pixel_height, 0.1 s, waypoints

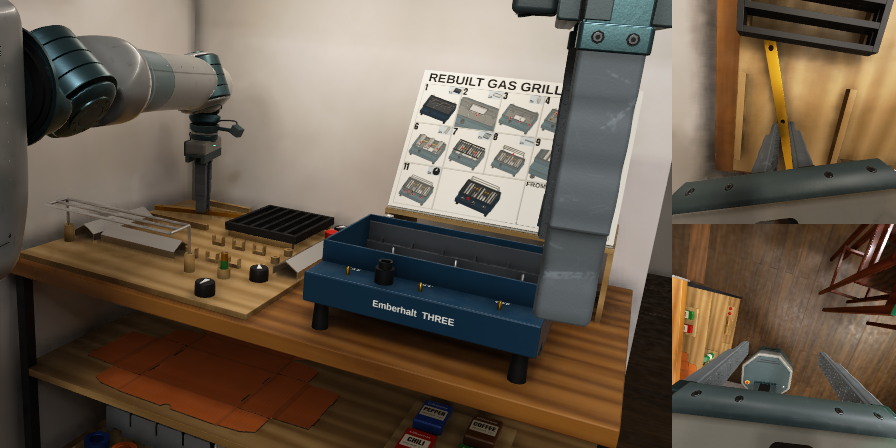R 133 106 351, 0 100 0, -30 0 -96, 128. L -293 435 1596, 0 100 0, -14 0 -99, 17. Base. Camera 468, 2 27 96, 100 -8 0

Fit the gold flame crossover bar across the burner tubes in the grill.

R563253361500500500500 L197197052501500501483 B500500499
